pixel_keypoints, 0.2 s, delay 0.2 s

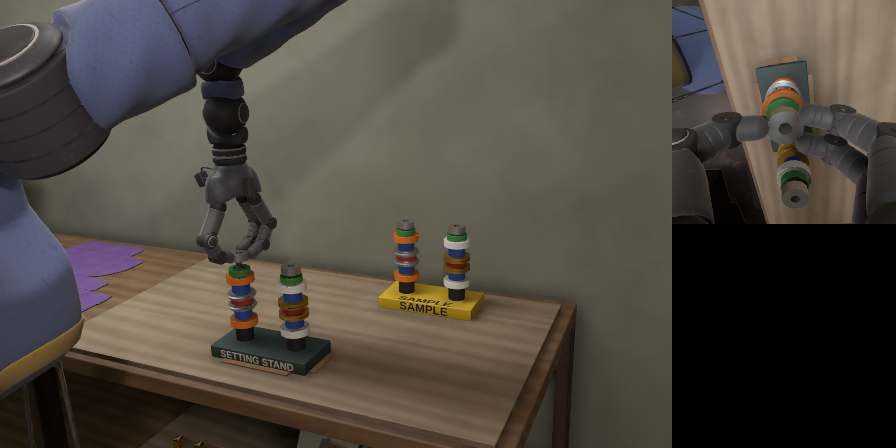R -177 62 1275, 4 96 28, 62 -25 74, 25, tips 0 -25 158, 15 22 160, -15 22 160. Base. Camera 612, -5 -96 -29

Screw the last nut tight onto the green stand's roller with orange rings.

R397457500396555504408549495t500508497i500490496m500490496 B500500500
